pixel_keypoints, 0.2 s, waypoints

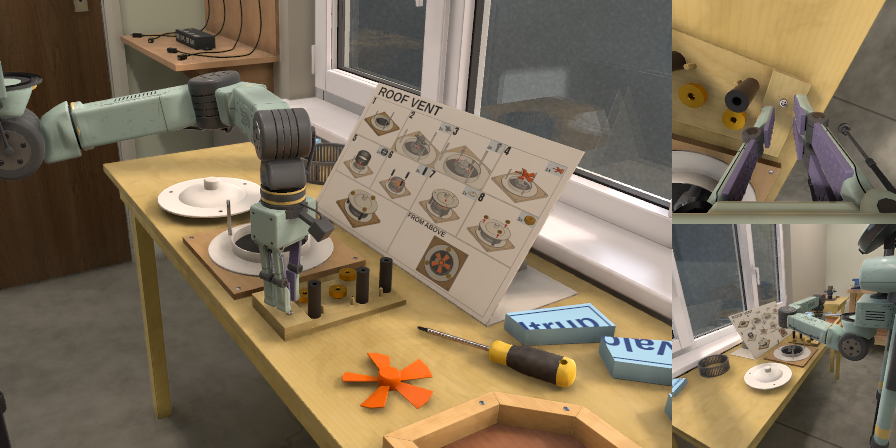R -76 103 1028, -1 92 40, -63 30 -71, 20. Base. Camera 568, 1 -92 -40

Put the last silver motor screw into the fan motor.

R448494500458596500439611500 B500500500
